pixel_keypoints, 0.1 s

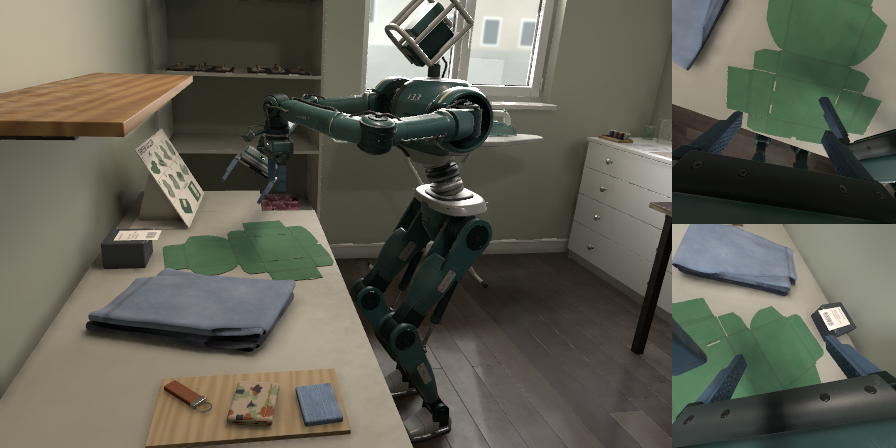R -274 -105 1516, -45 80 -39, -84 -53 -12, 110. L -167 -119 1448, -4 94 33, -32 -32 89, 110. Base. Camera 600, 4 -94 -33

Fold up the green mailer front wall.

R426395496427460501388432519 L440372500 B500500500
